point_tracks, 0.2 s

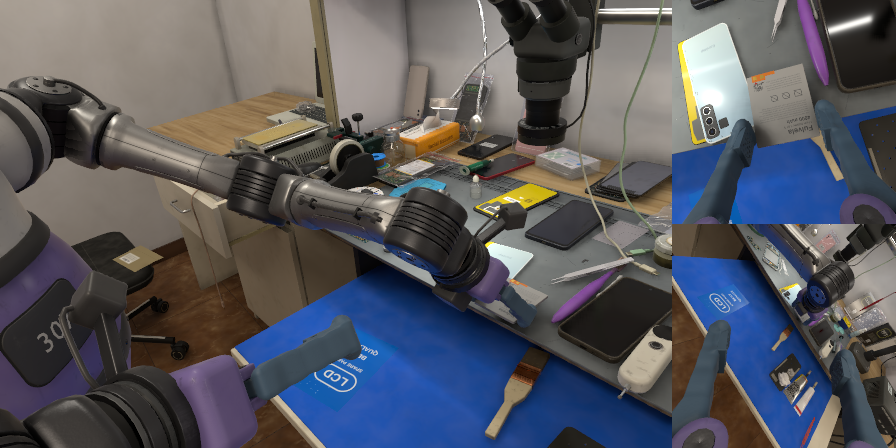R -42 102 368, 46 -7 88, 81 -37 -45, 100. L 215 101 647, 59 46 67, 60 30 -74, 62. Camera 455, -13 -87 -47
0: (153.5, 428.9, 0.262)
1: (223.5, 376.6, 0.395)
2: (345.2, 337.3, 0.341)
10: (459.9, 263.3, 0.567)
11: (525.4, 313.3, 0.617)
12: (472.7, 287.5, 0.677)

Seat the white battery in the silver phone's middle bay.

0: (153.4, 428.6, 0.262)
1: (223.4, 376.4, 0.395)
2: (345.0, 337.0, 0.341)
10: (451.6, 251.6, 0.586)
11: (510.5, 298.5, 0.643)
12: (461.8, 278.3, 0.696)
